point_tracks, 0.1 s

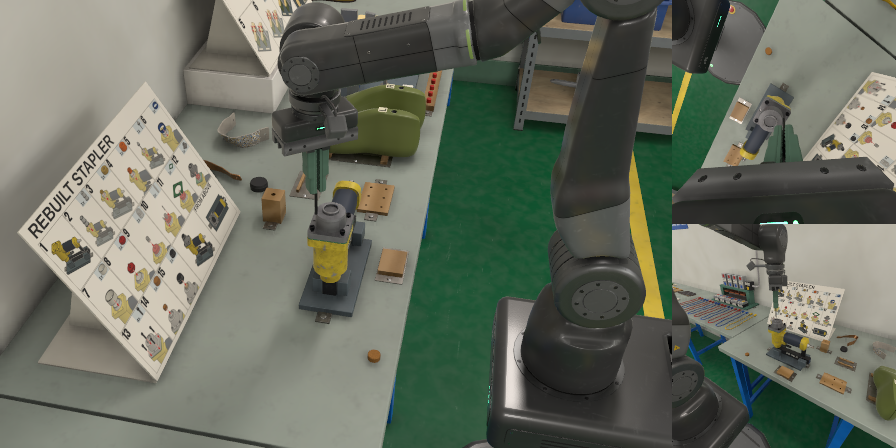R -29 -60 1083, -1 78 62, -91 25 -33, 3. Base. Camera 1673, 1 -78 -62
0: (313.9, 109.6, 1.008)
1: (322.1, 180.0, 1.087)
2: (307.4, 183.7, 1.079)
base: (0.000, 0.000, 0.000)

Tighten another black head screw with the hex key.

0: (310.9, 115.1, 1.011)
1: (316.5, 183.8, 1.092)
2: (307.4, 189.9, 1.080)
